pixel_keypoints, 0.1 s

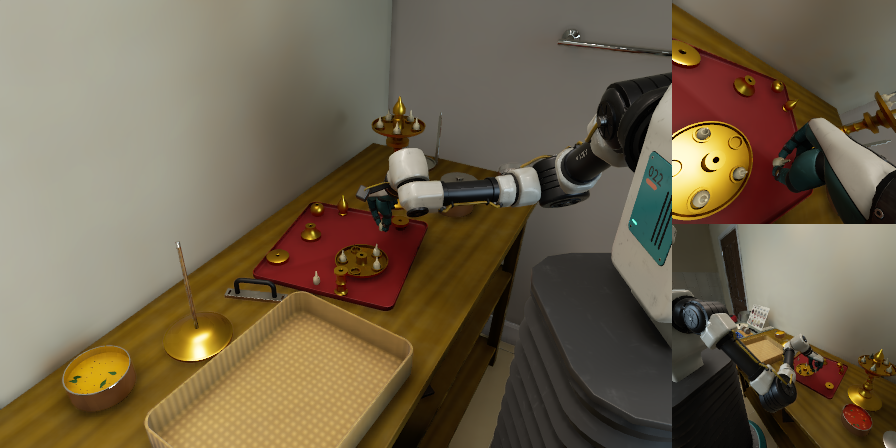R 111 0 1211, 14 79 59, -48 -47 74, 3, tips 15 34 125, 15 61 125, 7 44 66, -10 41 59, -22 41 54. Base. Camera 728, -2 -84 -54

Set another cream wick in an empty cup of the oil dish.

R528452462536518468531513463t501506498i501494498m500500500r500499501l501500501 B500500500
